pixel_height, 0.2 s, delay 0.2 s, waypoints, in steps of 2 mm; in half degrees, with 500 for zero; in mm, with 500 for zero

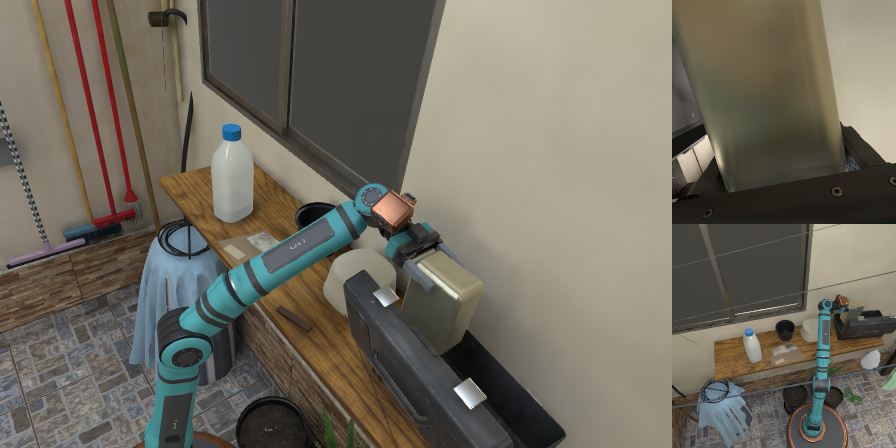R 292 618 682, 60 17 -78, 79 -1 61, 85. Camera 2133, 7 60 80, 99 -11 0

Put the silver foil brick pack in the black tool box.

R439316707502515501494
